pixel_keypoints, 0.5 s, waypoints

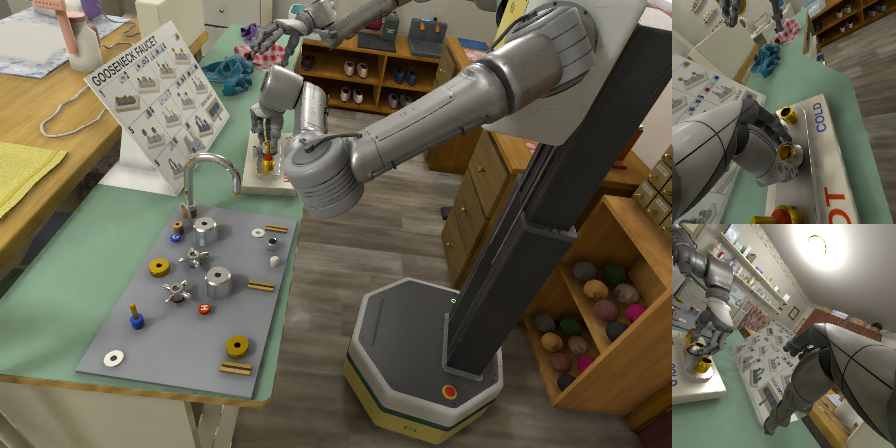R -186 -481 1197, -50 86 13, -44 -12 -89, 104, tips 9 -10 133, 25 112 135, 6 113 135, -11 113 131. L -177 -212 1084, -12 75 65, 45 63 -64, 33, tips 14 -25 134, 26 -74 135, 7 -73 135, -11 -47 60. Base. Camera 1479, 12 -75 -66

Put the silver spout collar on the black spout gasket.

R456198500t500500500i500500500m500500500r500500500 L433316501437389498429371503t499505500i500496500m500495500r500501500 B500500500
